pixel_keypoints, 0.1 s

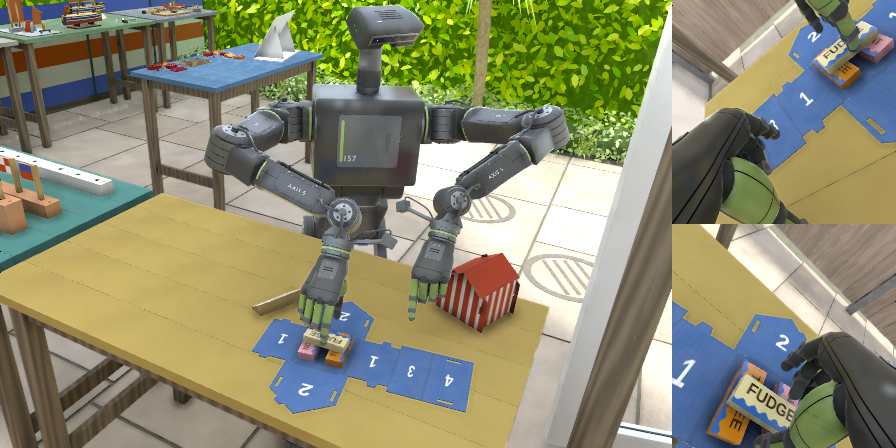R -12 203 1156, -4 89 46, -34 42 -84, 55, tips 15 5 125, 19 91 127, 4 59 113, -12 63 114, -26 70 108. L 180 165 1227, -4 89 46, 42 -40 81, 71, tips 15 12 123, 15 -105 124, 6 -43 75, -10 -40 68, -21 -38 61. Base. Camera 1578, 5 -89 -46

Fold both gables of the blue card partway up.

R495574500500630506484669494t500483498i497515497m502485463r502477457l505467459 Lt500500500i500500500m500500500r500500499l500500500 B500500500
